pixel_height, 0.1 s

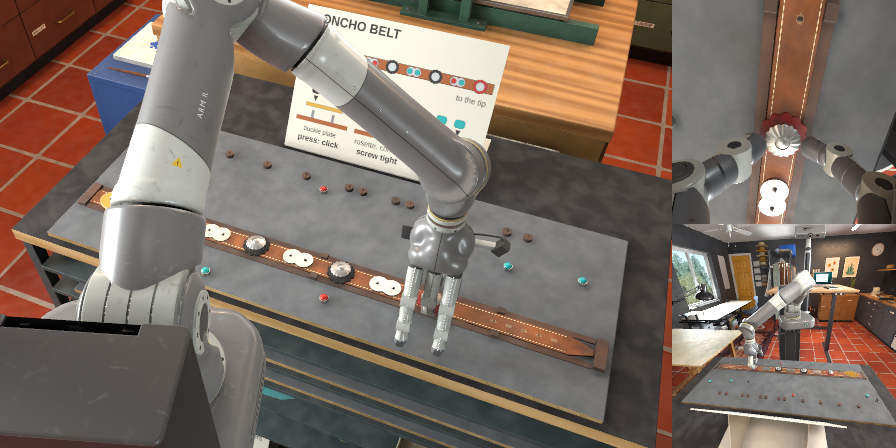R 172 908 705, 0 100 0, -29 0 -96, 31, tips 0 -29 175, 30 113 166, 0 26 177, -30 113 166. Base. Camera 958, 0 73 69, 100 -1 0

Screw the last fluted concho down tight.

R432290050500444500502t500500500i500510491m500501501r500510492 B500500500
